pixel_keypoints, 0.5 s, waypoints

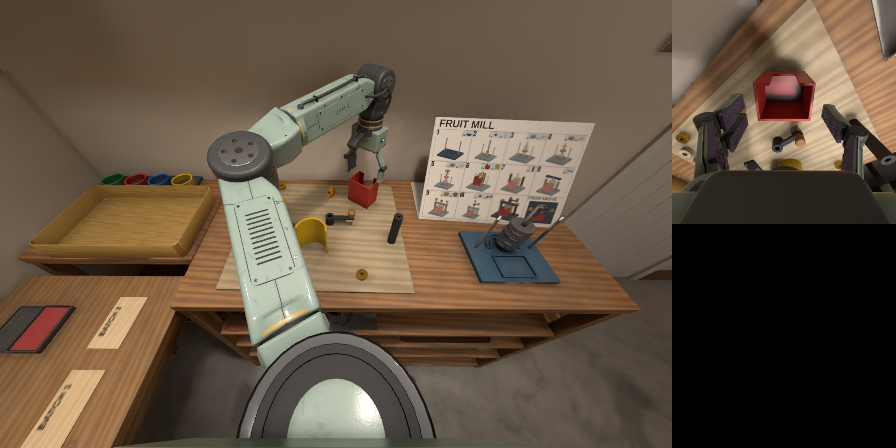R 89 -159 696, 0 66 75, 77 48 -42, 95. Base. Head 0 49. Camera 1338, 0 -66 -75

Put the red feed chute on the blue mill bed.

R531380534
